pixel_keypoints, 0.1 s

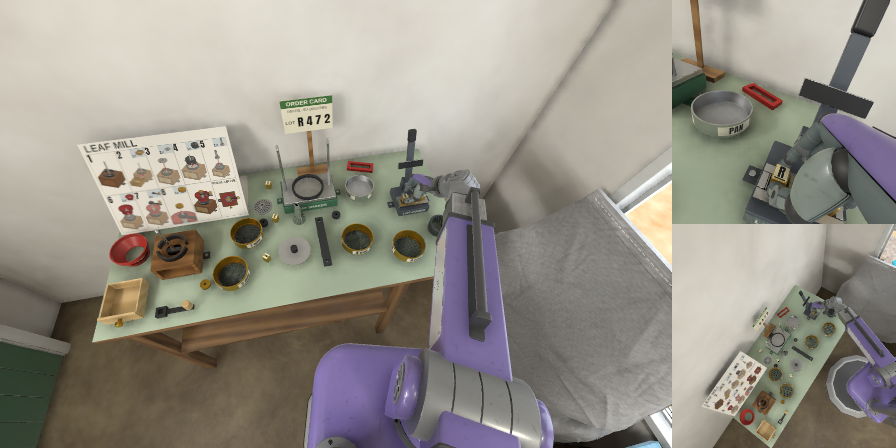R 238 -90 993, -38 55 75, -14 -83 54, 0, tips 15 36 121, 16 65 122, 7 32 71, -8 28 65, -17 31 57. Base. Camera 842, 0 -55 -83

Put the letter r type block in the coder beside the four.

R589426507569465507568458507t501512496i502488497m500500500r500500499l500500501 B500500500
